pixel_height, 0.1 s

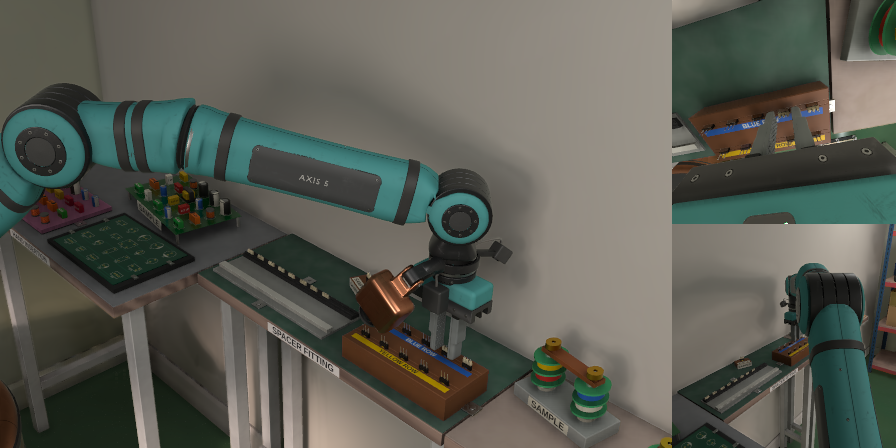R 165 705 977, -1 100 -1, 68 0 -73, 22. Base. Camera 764, 0 46 89, 100 -1 0

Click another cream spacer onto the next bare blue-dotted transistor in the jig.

R445336072500500500500 B500500500
